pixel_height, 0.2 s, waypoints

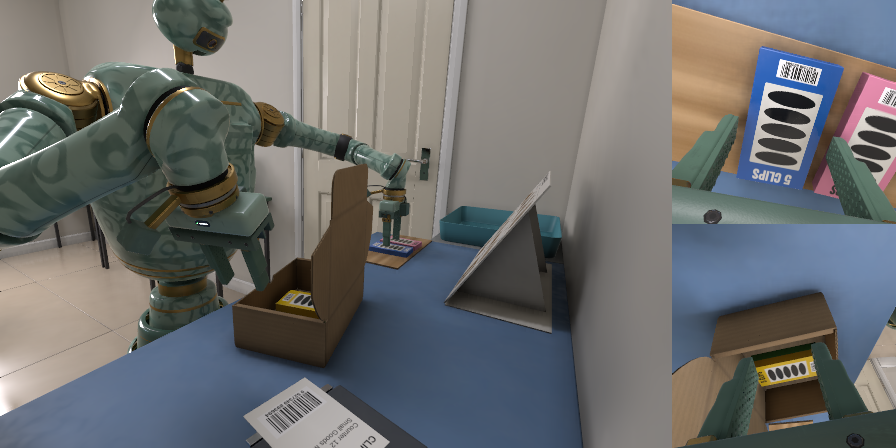R -119 174 404, 14 91 39, -95 0 33, 44. L 174 281 959, 1 100 0, 50 0 87, 71. Base. Camera 328, 0 24 97, 100 -2 0

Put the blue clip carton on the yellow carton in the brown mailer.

R242275154500500500500 L390240040 B500500500
